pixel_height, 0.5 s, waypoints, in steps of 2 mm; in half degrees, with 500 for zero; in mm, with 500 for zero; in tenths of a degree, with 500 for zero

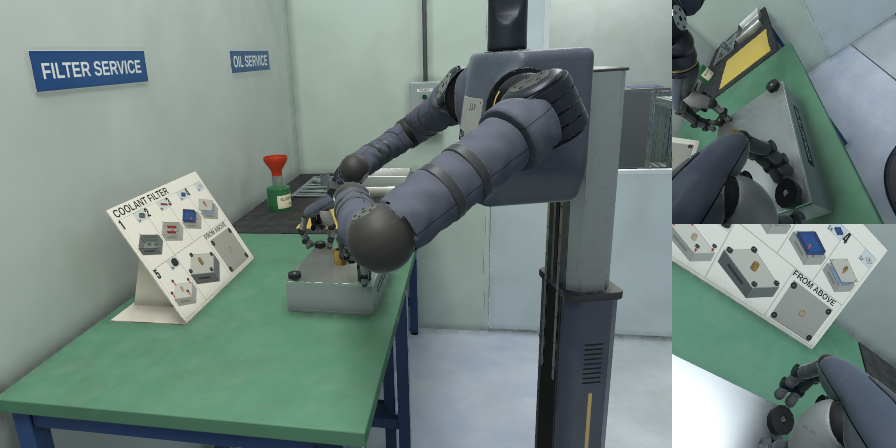R -73 456 1382, 0 100 0, -93 0 38, 40, tips 19 18 125, 24 73 125, 6 73 125, -10 40 65, -21 39 59. L 33 456 1137, 0 100 0, -4 0 -100, 37, tips 16 -21 124, 24 -73 125, 6 -73 125, -10 -41 65, -22 -40 57. Base. Camera 1396, -2 28 96, 100 6 0

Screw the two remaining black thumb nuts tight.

R319242470500422500498t495502500i500500500m500500500r500500501l500500500 L364274471500422501500t500501500i500500500m500500500r500501501l500500502 B500500500
